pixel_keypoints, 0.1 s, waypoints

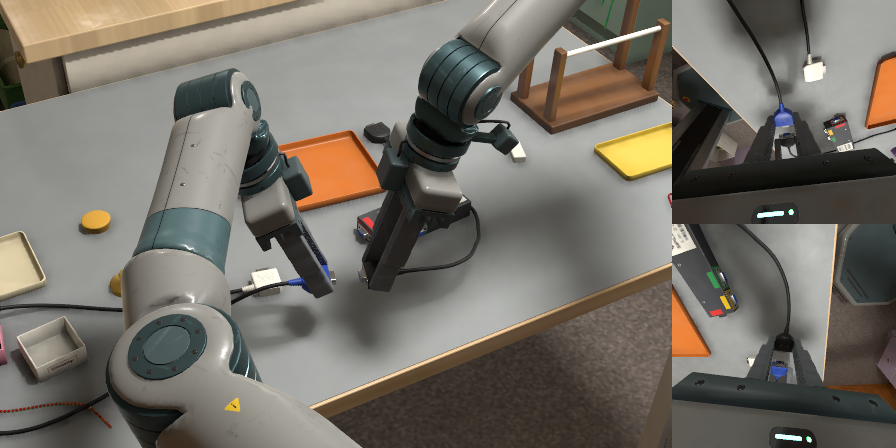R 50 52 1151, -31 76 57, 18 63 -75, 33. L -22 57 1139, 37 66 65, -18 -64 75, 33. Camera 860, 0 -76 -65

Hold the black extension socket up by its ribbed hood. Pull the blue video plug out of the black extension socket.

R575491527536584522544621529 L438507522479596510482614532
